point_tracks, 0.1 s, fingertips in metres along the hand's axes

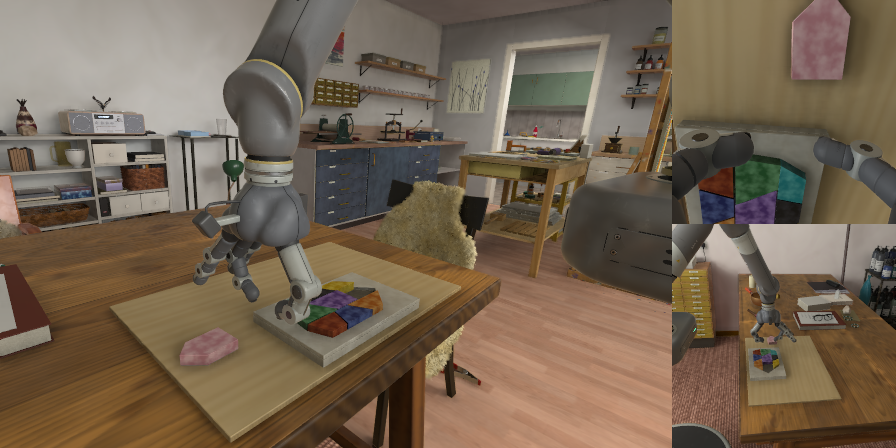R -96 114 514, -7 95 29, -75 -24 61, 45, tips 0 -35 158, 30 122 159, 0 33 161, -30 122 160. Camera 1070, 4 -96 -27
0: (267.1, 222.4, 0.479)
1: (281.7, 314.0, 0.494)
2: (251.5, 296.4, 0.534)
3 thumb: (0.000, -0.035, 0.158)
4 index: (0.030, 0.122, 0.159)
5 middle: (0.000, 0.033, 0.161)
6 ring: (-0.030, 0.122, 0.160)

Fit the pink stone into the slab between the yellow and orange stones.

0: (231.1, 229.0, 0.458)
1: (248.1, 324.2, 0.474)
2: (218.1, 305.5, 0.513)
4 index: (0.030, 0.124, 0.158)
5 middle: (0.000, 0.034, 0.160)
6 ring: (-0.030, 0.124, 0.157)
